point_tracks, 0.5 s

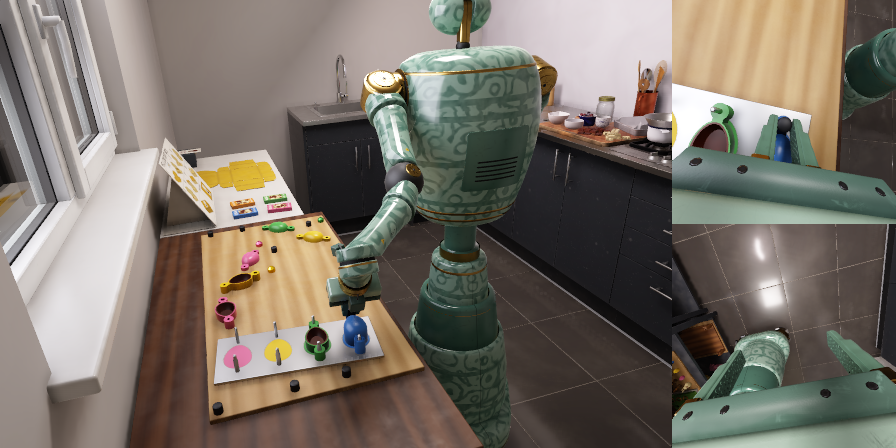R 541 -243 1925, 6 91 40, 96 -16 22, 110. L 34 197 1098, -4 60 80, 98 -13 14, 18. Base. Camera 695, -6 -91 -40
0: (470.1, 133.7, 1.877)
1: (454.0, 165.1, 1.911)
2: (482.9, 160.8, 1.940)
10: (353.2, 282.6, 1.001)
11: (357.7, 307.0, 1.100)
12: (341.7, 309.6, 1.095)
base: (0.000, 0.000, 0.000)

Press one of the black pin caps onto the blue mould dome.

0: (469.9, 133.4, 1.875)
1: (453.9, 164.9, 1.909)
2: (482.8, 160.5, 1.938)
10: (352.4, 279.7, 1.001)
11: (360.4, 304.2, 1.101)
12: (338.0, 307.8, 1.093)
